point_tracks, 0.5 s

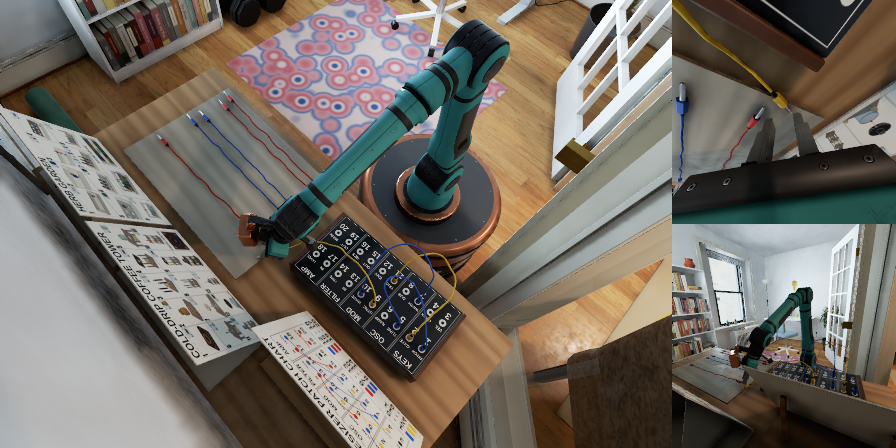R -194 68 1131, -48 38 79, -2 90 -45, 27. Base. Camera 1113, 6 -44 -89
0: (280.6, 231.7, 1.036)
1: (265.1, 239.9, 1.141)
2: (263.5, 255.6, 1.120)
base: (0.000, 0.000, 0.000)

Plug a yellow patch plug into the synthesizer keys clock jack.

0: (285.3, 230.2, 1.065)
1: (267.0, 242.9, 1.163)
2: (269.8, 258.0, 1.143)
